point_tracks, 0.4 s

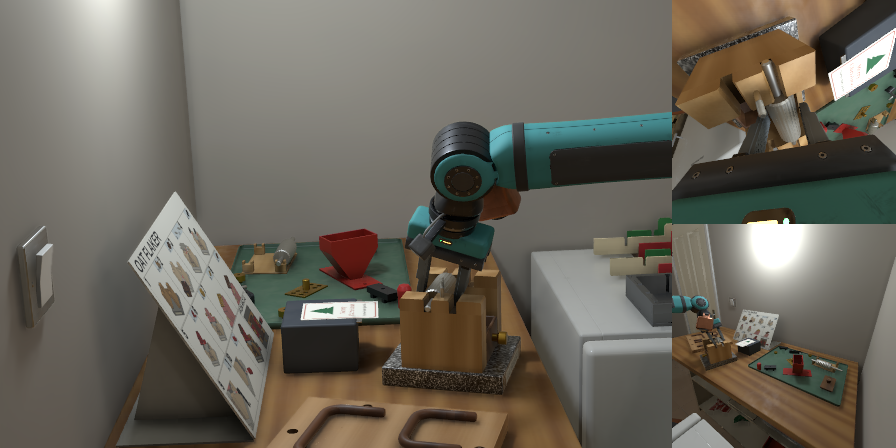R 149 95 1597, -8 79 61, -93 -28 24, 42. Base. Camera 616, -5 -97 -25
0: (451.2, 223.2, 1.523)
1: (460.2, 295.9, 1.589)
2: (418.5, 282.9, 1.604)
base: (0.000, 0.000, 0.000)

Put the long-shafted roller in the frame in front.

0: (455.5, 197.5, 1.516)
1: (464.7, 271.5, 1.582)
2: (422.9, 258.7, 1.598)
